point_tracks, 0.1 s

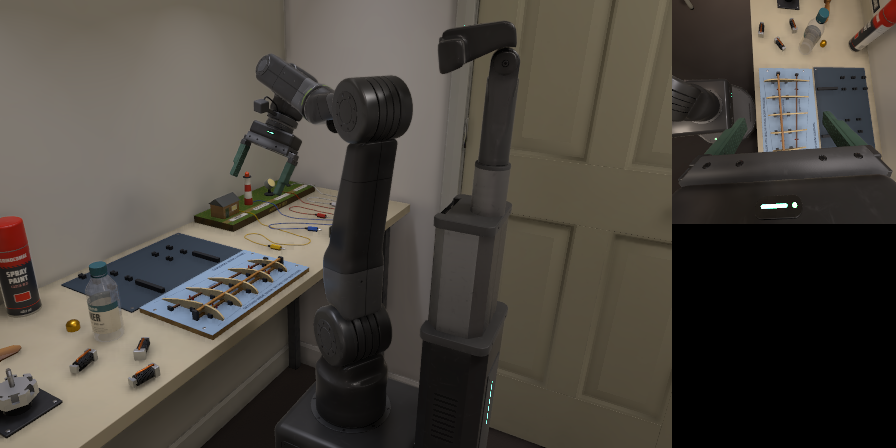R -175 -96 1173, -40 92 2, -85 -38 37, 110. Base. Camera 617, 1 -93 -37
0: (277.3, 129.2, 1.171)
1: (279.5, 189.7, 1.149)
2: (232.8, 169.3, 1.197)
base: (0.000, 0.000, 0.000)

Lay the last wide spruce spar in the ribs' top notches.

done
